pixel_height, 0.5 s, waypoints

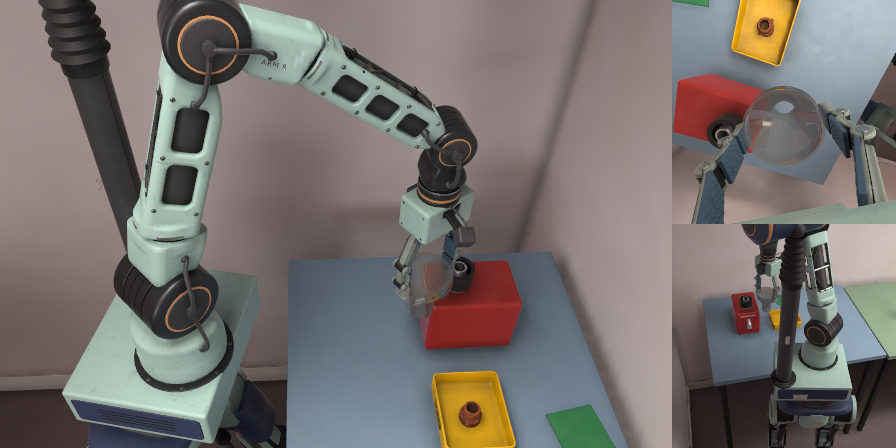R 149 788 687, 0 100 0, -80 0 -60, 88. Base. Camera 1049, 0 70 72, 100 0 0

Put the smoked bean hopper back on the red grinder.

R464224300500500500490 B500500500
